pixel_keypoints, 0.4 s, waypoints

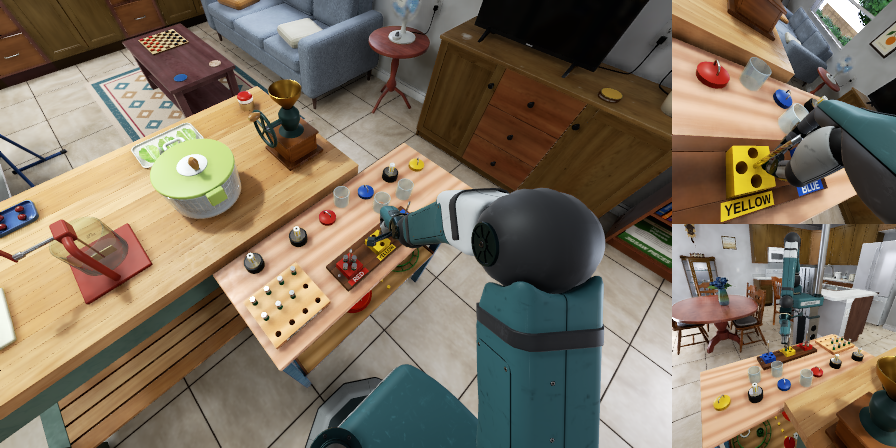R 143 24 858, -3 51 86, -4 -86 51, 2, tips 16 35 124, 17 59 125, 7 45 62. Base. Head 50 57. Camera 805, 0 -54 -84

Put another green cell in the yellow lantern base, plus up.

R553480515546518512545508512t500499500i500501500m500500500 B500500499 E497500
